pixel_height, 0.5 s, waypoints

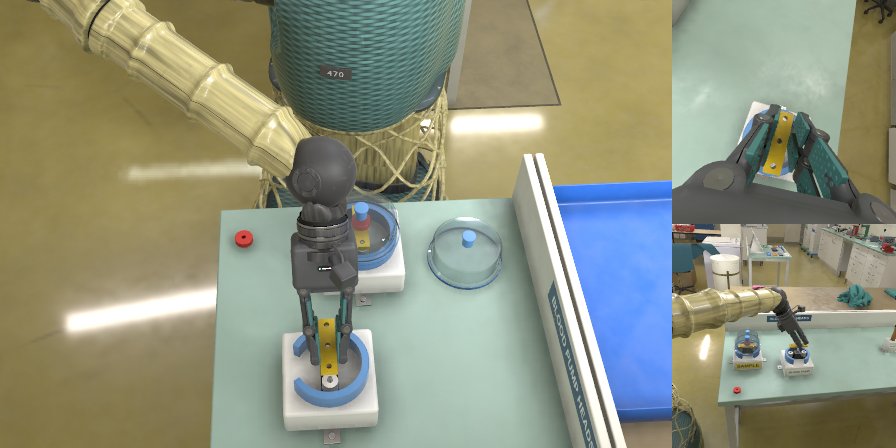R -14 915 502, 3 84 -53, -100 0 -6, 21. Camera 1065, 0 80 61, 100 0 0

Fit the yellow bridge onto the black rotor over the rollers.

R327344145499500500479
